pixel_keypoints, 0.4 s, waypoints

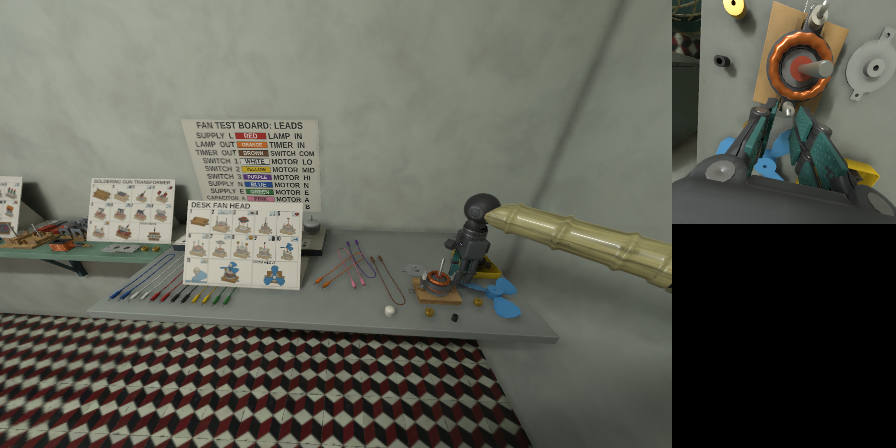R 402 163 725, 0 89 46, 7 -46 89, 26. Base. Camera 558, 0 -89 -46

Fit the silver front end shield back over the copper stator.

R635517481627572482621558483 B500500500
